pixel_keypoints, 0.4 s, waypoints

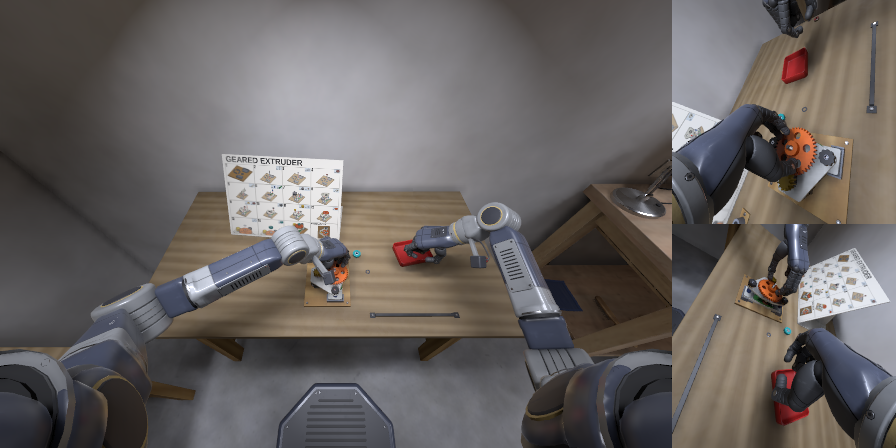R 252 105 702, 0 64 77, -94 -26 22, 11, tips 18 29 106, 18 65 108, 6 43 74, -10 40 66, -21 39 59. L -4 133 716, 0 64 76, -76 50 -42, 39, tips 15 -20 124, 23 -74 125, 6 -74 125, -10 -40 66, -21 -39 59. Base. Head 0 50. Camera 734, 0 -64 -77

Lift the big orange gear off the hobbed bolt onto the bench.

R596515500590554499576548501t500500500m500500500r499500500l500500501 L497534514491573515504559510t500500500i500500500m500501500r500500500l500499500 B500500500
